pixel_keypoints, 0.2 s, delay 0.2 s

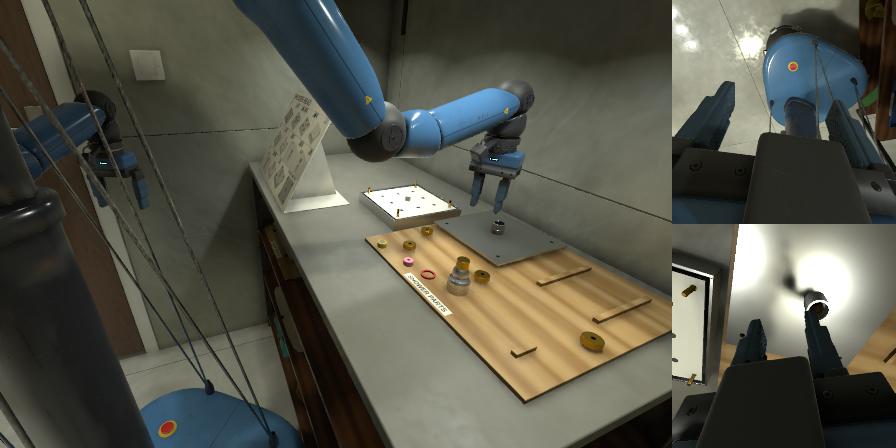R 344 -48 748, -2 89 46, 77 30 -56, 41. L -531 -55 817, -1 89 45, 100 5 -7, 94. Base. Camera 377, 1 -89 -46

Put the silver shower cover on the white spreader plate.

R681396465652470465681480470 L274396500 B500500500
